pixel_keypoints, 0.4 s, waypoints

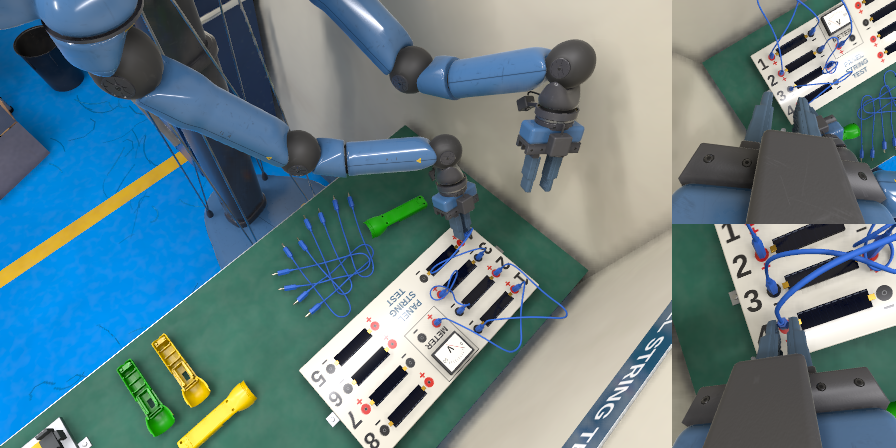R 311 19 1027, 33 80 51, -84 49 -23, 12. L 391 -79 813, 2 83 56, -100 4 -2, 27. Base. Camera 1011, -1 -44 -90

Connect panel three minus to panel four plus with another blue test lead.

R614452513626510510619516513 L714350500 B500500500
